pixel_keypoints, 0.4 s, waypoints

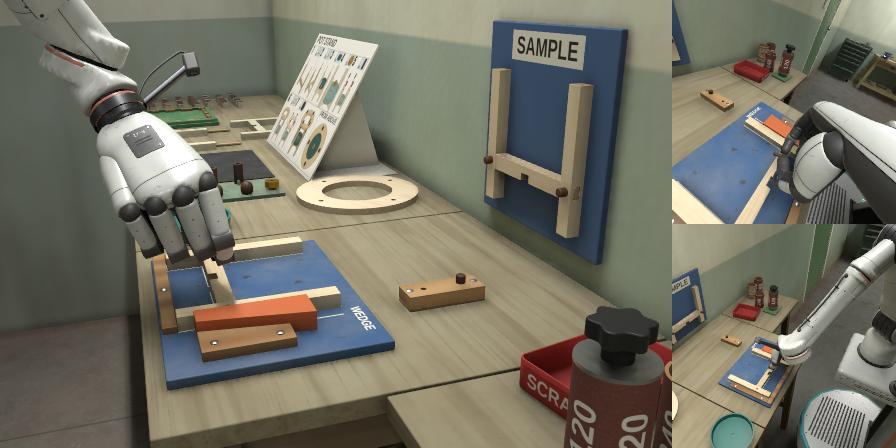R -141 44 808, 30 85 44, 47 27 -84, 0, tips 25 52 154, 26 78 157, 9 63 96, -14 59 85, -31 57 77. Base. Camera 362, -2 -94 -33

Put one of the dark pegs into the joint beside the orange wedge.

R385408509378556480392562481t500502500i501498499m500500500r499500500l500500500 B500500500
